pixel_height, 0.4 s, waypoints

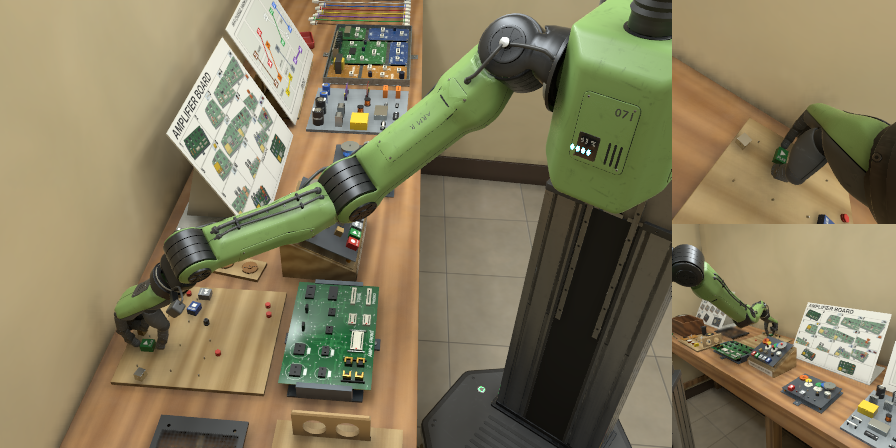R -347 870 730, 0 100 -3, -99 0 13, 16, tips 15 25 124, 15 68 125, 7 43 73, -10 40 65. Base. Camera 894, -1 64 77, 100 2 0

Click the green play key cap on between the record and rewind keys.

R145335036504496499501t500501500i500500500m500500502r500500501 B500500500
